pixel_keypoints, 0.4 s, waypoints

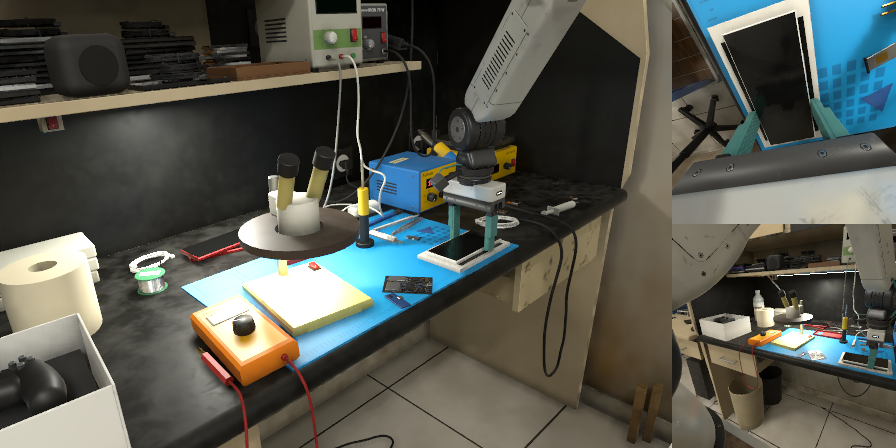R 273 29 1000, 6 94 35, -64 -23 73, 72. Camera 420, -5 -93 -35

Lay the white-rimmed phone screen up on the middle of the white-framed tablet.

R636434500657531493612511506
